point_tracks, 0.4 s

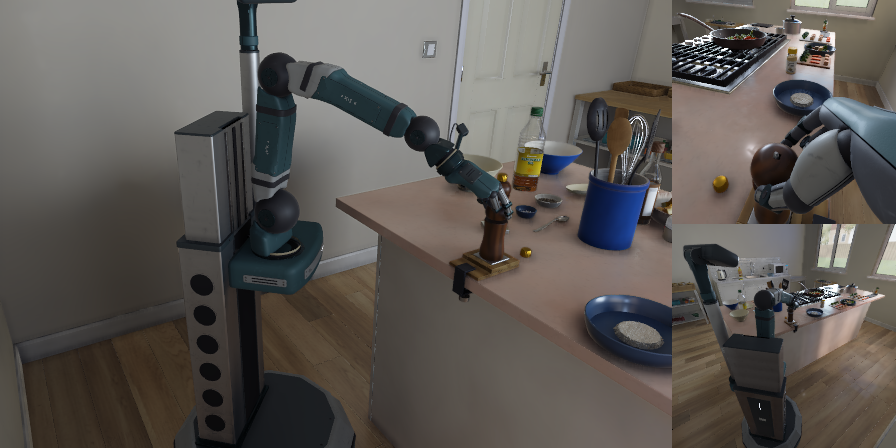R 353 -32 1174, 51 63 59, 47 37 -80, 30, tips 15 15 124, 16 77 125, 7 45 63. Base. Camera 578, 2 -91 -41
0: (476.6, 171.1, 1.103)
1: (487.9, 204.6, 1.194)
2: (504.3, 212.5, 1.154)
3: (0.015, 0.015, 0.124)
4: (0.016, 0.077, 0.125)
5: (0.007, 0.045, 0.063)
base: (0.000, 0.000, 0.000)

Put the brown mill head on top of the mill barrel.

0: (476.3, 174.9, 1.107)
1: (490.1, 209.2, 1.191)
2: (501.5, 214.7, 1.163)
3: (0.016, 0.030, 0.122)
4: (0.016, 0.063, 0.123)
